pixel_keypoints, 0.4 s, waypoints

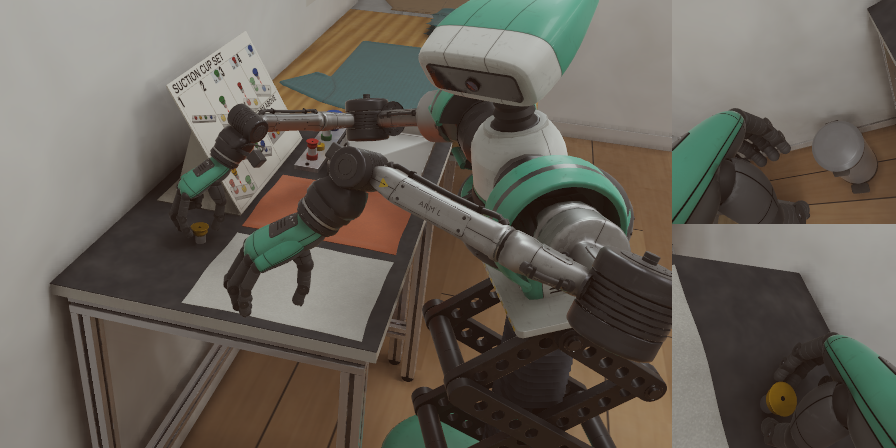R -261 5 1450, -4 86 50, -91 18 -38, 38, tips 15 20 124, 24 73 125, 6 73 125, -10 40 66, -22 39 60. L -84 96 989, -4 86 50, 100 0 8, 52, tips 15 -14 124, 21 -80 126, 4 -81 125, -12 -81 122, -27 -83 109. Base. Camera 772, 4 -87 -50

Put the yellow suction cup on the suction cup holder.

R362420500377499498354506502t500505500i500493500m500492500r500500499l500500500 L436490501465606501407607499t500501500i500500500m500500500r500500500l500499500 B500500500
